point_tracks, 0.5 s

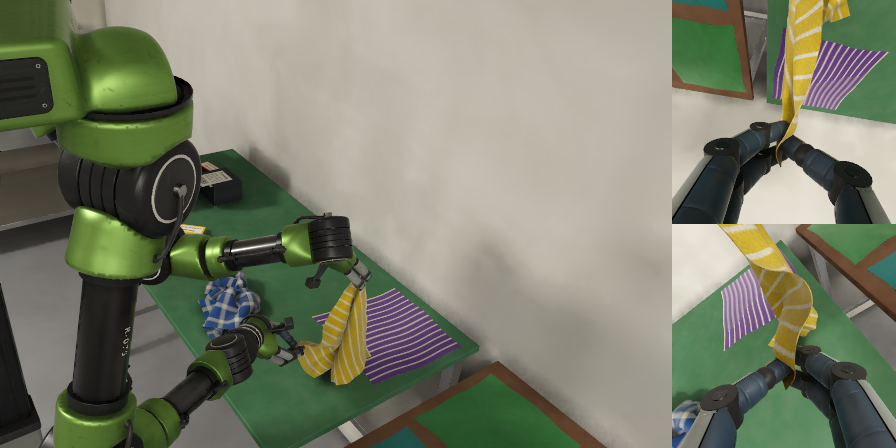R -90 264 1309, 54 34 77, 26 80 -54, 0, tips 0 -2 145, 12 5 147, -12 4 146. L 48 114 1271, 45 51 73, -63 -40 67, 0, tips 0 3 143, 12 -2 146, -12 -1 147. Base. Camera 1071, 9 -85 -52
0: (257.4, 334.8, 1.217)
1: (292.2, 341.7, 1.314)
2: (294.3, 350.1, 1.303)
3: (0.000, -0.002, 0.145)
4: (0.012, 0.005, 0.147)
5: (-0.012, 0.004, 0.146)
10: (331.8, 250.0, 1.183)
11: (354.9, 275.4, 1.277)
12: (361.2, 279.8, 1.264)
13: (0.000, 0.003, 0.143)
14: (0.012, -0.002, 0.146)
15: (-0.012, -0.001, 0.147)
base: (0.000, 0.000, 0.000)

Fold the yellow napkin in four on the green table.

0: (255.7, 336.3, 1.207)
1: (286.6, 344.4, 1.309)
2: (289.3, 352.7, 1.298)
3: (0.000, 0.026, 0.126)
4: (0.012, -0.020, 0.133)
5: (-0.012, -0.019, 0.134)
10: (331.8, 249.9, 1.183)
11: (354.9, 275.4, 1.277)
12: (361.1, 279.8, 1.264)
13: (0.000, -0.022, 0.127)
14: (0.012, 0.018, 0.134)
15: (-0.012, 0.022, 0.132)
